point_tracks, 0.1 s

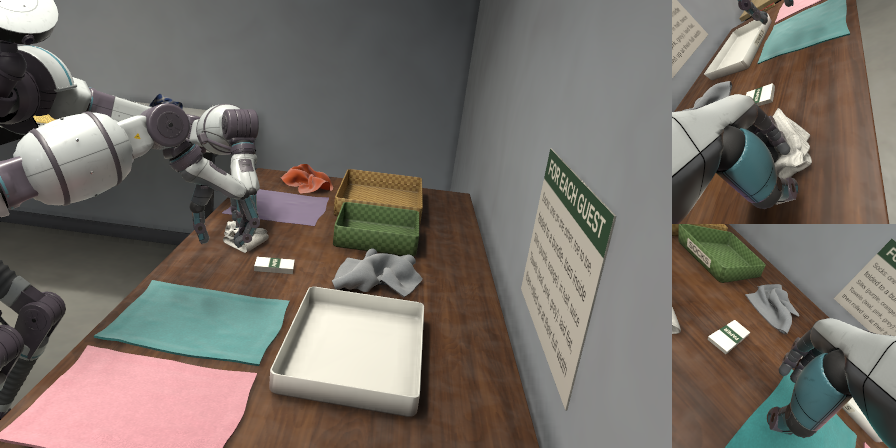R -234 23 1291, -9 94 33, 98 3 20, 49, tips 21 23 153, 30 93 154, 6 93 154. L -253 -12 1647, -13 91 40, -42 -42 81, 37, tips 21 -31 153, 29 -87 155, 6 -88 155. Base. Camera 1402, 9 -94 -33
0: (222.8, 177.8, 1.252)
1: (203.6, 233.8, 1.285)
2: (238.0, 234.6, 1.298)
3: (0.021, 0.023, 0.153)
4: (0.030, 0.093, 0.154)
5: (0.006, 0.093, 0.154)
10: (241.6, 175.6, 1.598)
11: (235.1, 214.1, 1.670)
12: (241.5, 223.1, 1.624)
13: (0.021, -0.031, 0.153)
14: (0.029, -0.087, 0.155)
15: (0.006, -0.088, 0.155)
base: (0.000, 0.000, 0.000)

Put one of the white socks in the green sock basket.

0: (222.8, 177.8, 1.252)
1: (203.7, 233.8, 1.285)
2: (238.0, 234.6, 1.298)
3: (0.022, 0.023, 0.153)
5: (0.006, 0.093, 0.155)
10: (241.7, 175.9, 1.599)
11: (235.3, 214.5, 1.669)
12: (241.4, 223.1, 1.625)
14: (0.030, -0.086, 0.155)
15: (0.006, -0.086, 0.155)
